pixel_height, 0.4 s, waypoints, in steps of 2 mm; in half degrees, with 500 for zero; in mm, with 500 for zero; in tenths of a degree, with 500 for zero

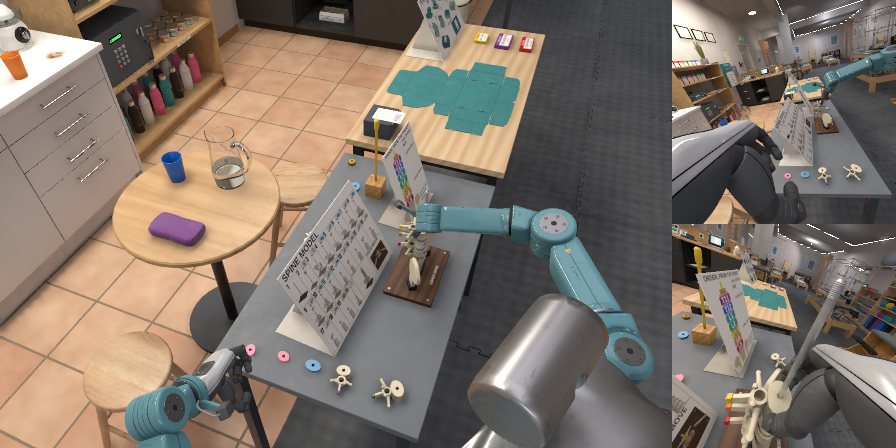R 212 1066 1024, -26 93 26, 72 1 69, 42, tips 14 17 124, 24 75 125, 6 73 125. L -187 871 452, 47 88 10, 6 8 -99, 22, tips 17 -21 106, 17 -73 108, 6 -44 74. Base. Camera 1988, -3 71 70, 100 4 0

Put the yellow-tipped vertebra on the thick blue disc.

R422228461500500500513t500495500i500507500m500508500 L250383559500500500499t500500500i500500500m500500500 B500500500
